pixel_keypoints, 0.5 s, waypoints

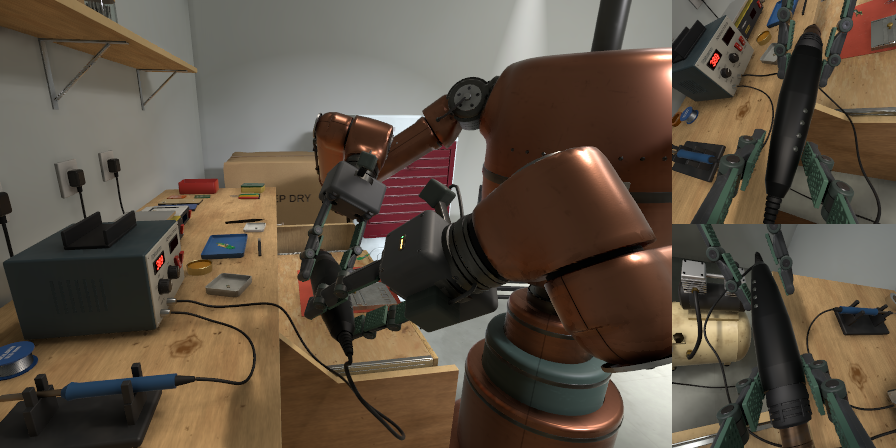R -19 77 553, -31 86 -41, -85 -44 -29, 44. L 4 110 435, -60 45 66, 77 55 33, 47. Camera 449, 1 -96 -29

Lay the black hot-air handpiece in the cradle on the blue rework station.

R510474500502583497472562502 L583581483534657493480607479
